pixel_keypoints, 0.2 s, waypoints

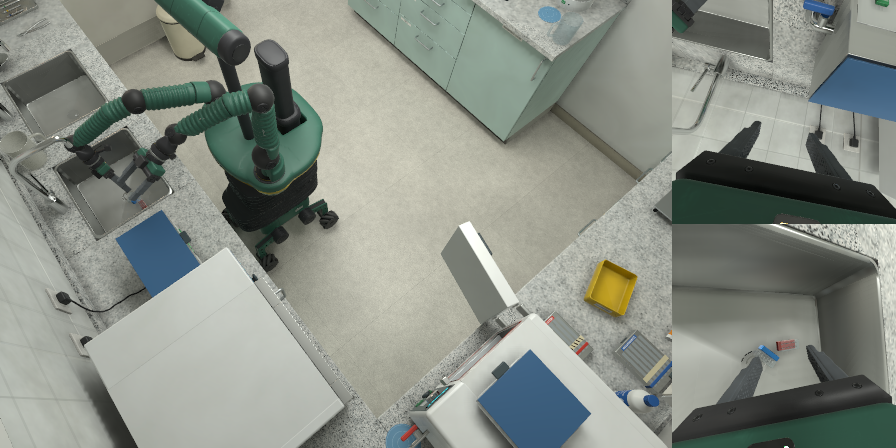R -931 -166 1882, 42 59 69, 63 36 -69, 76. L -724 -123 1487, -71 69 17, 62 72 -32, 77. Base. Camera 1766, 0 -40 -92

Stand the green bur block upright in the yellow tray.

R268421503289437505290455507 L314409500 B500500500
